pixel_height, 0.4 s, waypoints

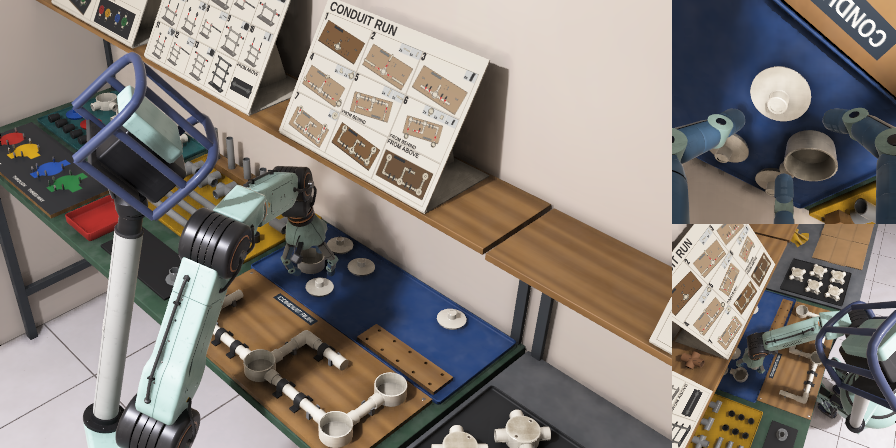R -47 1227 1550, 18 97 16, -75 3 66, 74, tips 0 -45 146, 39 23 147, -39 22 147. Base. Camera 1294, 0 58 81, 100 0 0

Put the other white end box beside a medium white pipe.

R310247061503497498501t500500500i500500500m500500500 B500500500
